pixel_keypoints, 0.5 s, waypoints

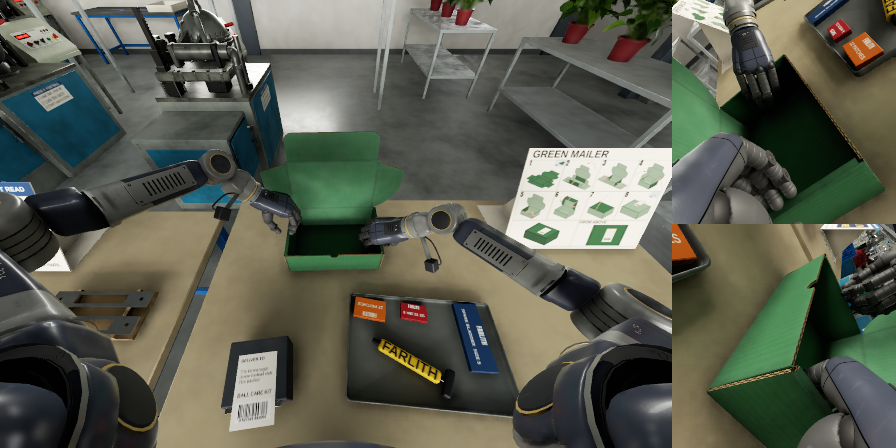R 125 61 688, -4 31 95, -100 -4 -3, 42, tips 15 18 124, 21 74 125, 4 76 125, -12 76 122, -27 79 109. L -146 16 638, 2 64 77, -100 6 -2, 19, tips 15 -29 124, 21 -64 125, 4 -61 123, -12 -66 121, -27 -67 109. Base. Head 0 50. Camera 1377, 0 -64 -77

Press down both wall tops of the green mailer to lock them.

R556483388553513398538512400t500507500i500493500m500490500r499492500l500490500 L439466514439511511456510512t500500500i500500500m498481508r500500500l500499500 B500500500
